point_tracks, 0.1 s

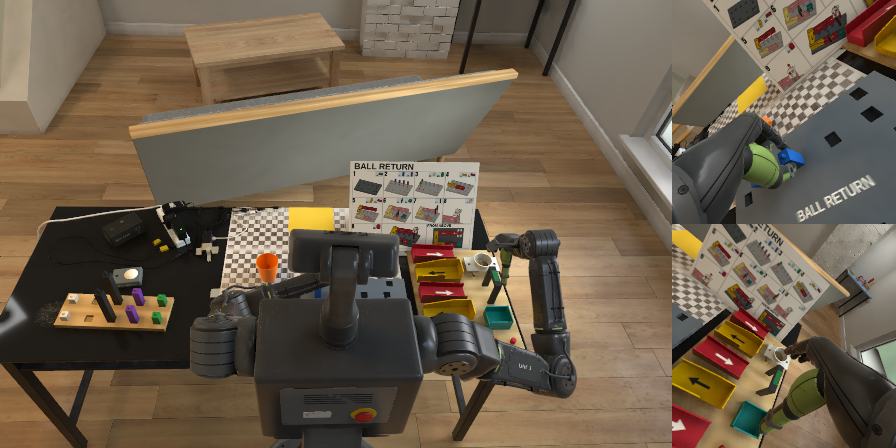R 444 111 1358, -5 71 70, -5 -70 71, 96, tips 15 -12 123, 21 106 124, 4 106 125, -13 107 122, -28 104 102. L 16 186 1481, -6 71 70, 2 70 -71, 7, tips 15 -30 124, 16 -60 126, 7 -45 63, -10 -43 55, -22 -42 51. Base. Camera 1247, 5 -70 -71
0: (509.9, 233.1, 1.274)
1: (503.1, 280.2, 1.317)
2: (491.1, 248.0, 1.399)
3: (0.015, -0.012, 0.123)
4: (0.021, 0.106, 0.124)
5: (0.004, 0.106, 0.125)
6: (-0.013, 0.107, 0.122)
7: (-0.028, 0.104, 0.102)
10: (343.5, 258.7, 1.397)
11: (340.6, 288.8, 1.471)
12: (340.4, 281.6, 1.490)
13: (0.015, -0.030, 0.124)
14: (0.016, -0.060, 0.126)
15: (0.007, -0.045, 0.063)
16: (-0.010, -0.043, 0.055)
17: (-0.022, -0.042, 0.051)
base: (0.000, 0.000, 0.000)

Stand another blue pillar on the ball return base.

10: (343.6, 260.0, 1.403)
11: (340.4, 289.2, 1.480)
12: (340.1, 284.0, 1.494)
13: (0.015, -0.038, 0.122)
14: (0.017, -0.052, 0.123)
16: (-0.010, -0.044, 0.055)
